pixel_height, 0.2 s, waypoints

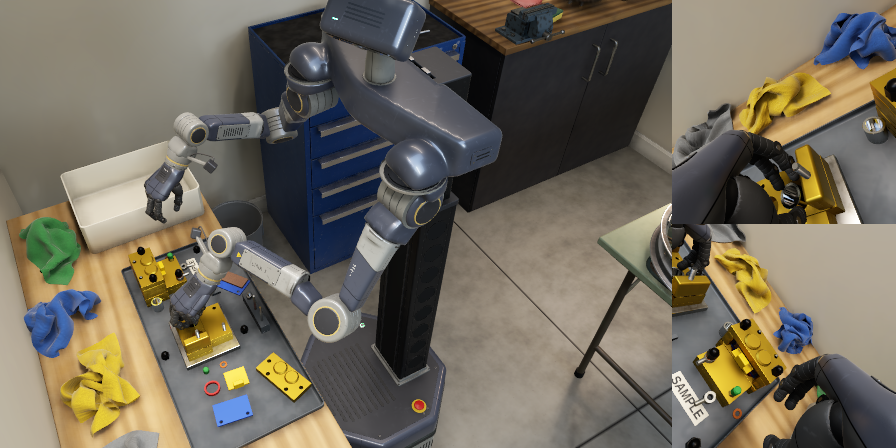R -438 1111 1157, -8 99 7, -66 0 -75, 33, tips 15 22 125, 24 71 125, 6 71 125, -10 40 66, -21 39 59. L -348 1199 883, -4 100 2, 78 2 63, 25, tips 18 -25 123, 29 -64 125, 6 -65 124, -10 -43 56, -22 -42 51. Base. Camera 1272, 0 71 71, 100 0 0

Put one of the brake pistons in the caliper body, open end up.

R168211160t500500500i499499500m500500500r500500500l500500500 L189313084499500496511t497503501i497493501m500493501r500502506l500502505 B500500500
